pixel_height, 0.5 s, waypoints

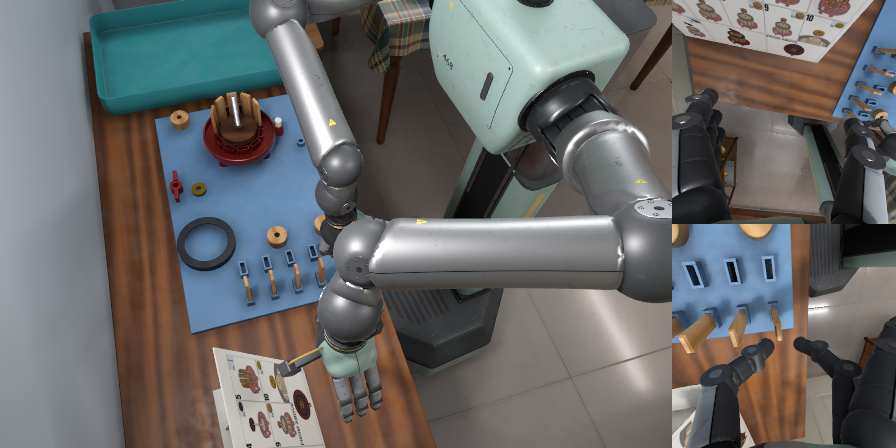R 68 1038 529, 14 99 4, 95 -14 28, 20, tips 0 -20 145, 23 100 131, 0 18 147, -23 102 129. L 42 837 232, 0 100 0, -40 0 92, 126, tips 0 76 145, 23 -74 147, 0 -74 147, -23 -74 147. Base. Camera 1183, 4 87 49, 100 -4 0

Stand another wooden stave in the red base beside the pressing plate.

R345253124500500501495t500503500i500503498m500497500r500500500 L340362347 B500500500
